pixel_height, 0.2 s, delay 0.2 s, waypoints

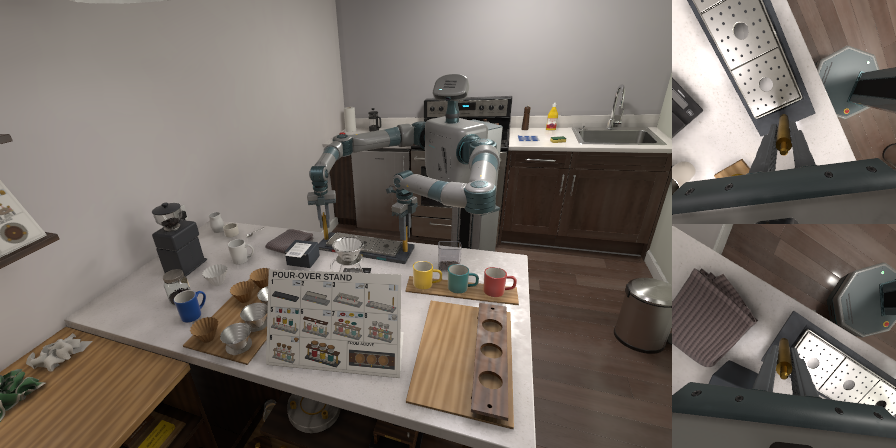R -132 821 1649, 0 100 0, 100 0 -2, 21. L 225 822 1475, 0 100 0, 67 0 75, 21. Base. Camera 923, -4 45 89, 100 10 0

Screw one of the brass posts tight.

R324224102500500500479 L404235102500500500490 B500500500
